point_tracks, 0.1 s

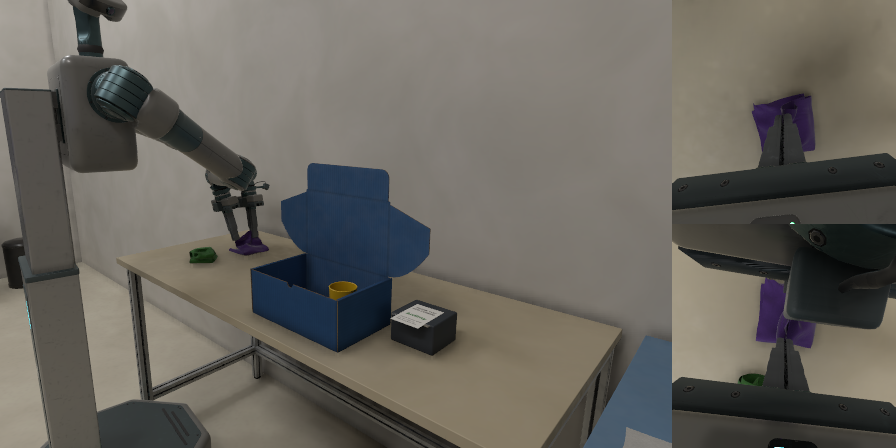R -408 54 1807, 24 95 22, 71 -1 -71, 2. L -343 45 1865, 11 99 10, 71 -1 -70, 2. Base. Camera 528, 0 -97 -23
0: (225.8, 208.0, 1.780)
1: (233.0, 236.2, 1.814)
2: (236.0, 236.2, 1.799)
10: (249.4, 205.2, 1.853)
11: (254.7, 233.7, 1.857)
12: (251.6, 233.6, 1.873)
base: (0.000, 0.000, 0.000)

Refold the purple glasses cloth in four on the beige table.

0: (223.1, 212.7, 1.798)
1: (231.4, 240.5, 1.830)
2: (234.4, 240.2, 1.814)
10: (247.1, 209.0, 1.872)
11: (253.4, 237.0, 1.870)
12: (250.1, 237.2, 1.887)
